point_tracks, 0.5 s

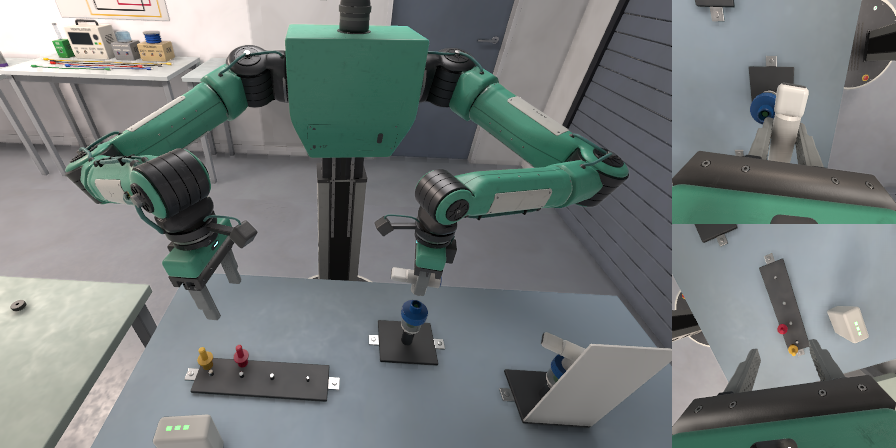R -185 115 545, 11 80 59, -21 60 -78, 66. L 171 118 672, -2 78 62, 22 -61 77, 30. Camera 676, 2 -79 -62
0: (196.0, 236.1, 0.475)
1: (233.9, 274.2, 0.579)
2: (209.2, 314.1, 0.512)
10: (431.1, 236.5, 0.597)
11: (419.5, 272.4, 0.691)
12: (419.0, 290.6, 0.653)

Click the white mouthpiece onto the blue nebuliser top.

0: (195.5, 236.7, 0.474)
1: (233.6, 274.6, 0.578)
2: (208.8, 314.7, 0.512)
10: (429.8, 251.3, 0.581)
11: (418.9, 287.6, 0.672)
12: (416.8, 303.6, 0.641)
